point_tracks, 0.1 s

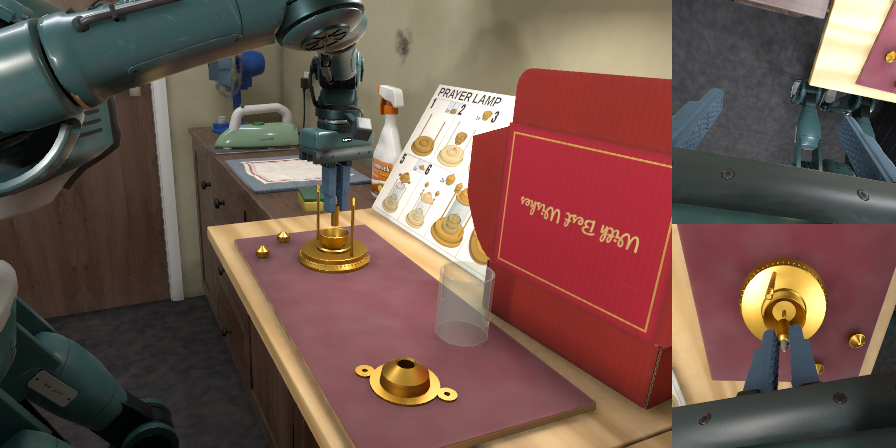R -1 -33 866, -3 95 32, -80 17 -58, 12. L -229 -289 1056, -2 94 33, 37 32 -87, 110. Base. Camera 363, 2 -94 -33
0: (336.6, 127.4, 0.828)
1: (342.0, 200.9, 0.876)
2: (326.2, 203.8, 0.857)
10: (214.8, 9.6, 1.016)
11: (224.6, 78.1, 0.999)
12: (212.7, 73.0, 1.113)
base: (0.000, 0.000, 0.000)

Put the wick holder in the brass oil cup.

0: (335.9, 127.4, 0.827)
1: (341.4, 200.9, 0.874)
2: (326.8, 203.7, 0.857)
10: (214.8, 9.6, 1.016)
11: (224.5, 78.1, 0.999)
12: (212.6, 73.0, 1.113)
